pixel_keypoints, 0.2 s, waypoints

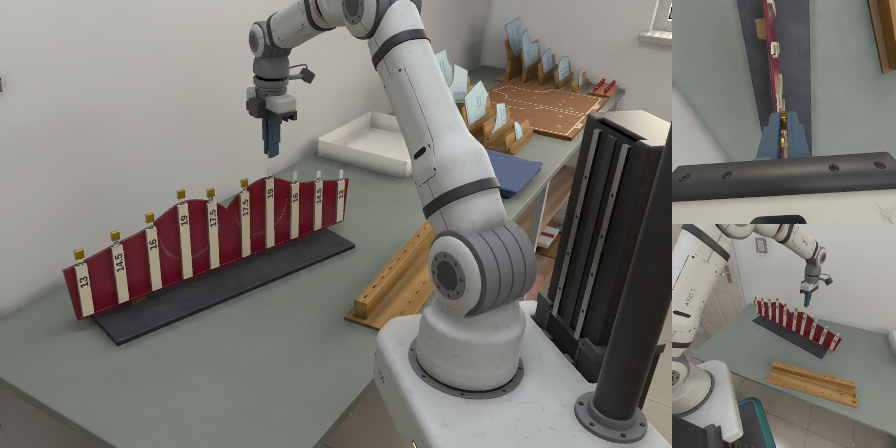R -134 -156 1373, -4 89 46, 66 37 -65, 6. Base. Camera 768, 4 -89 -46

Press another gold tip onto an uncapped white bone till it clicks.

R433312508430392507436397510 B500500500
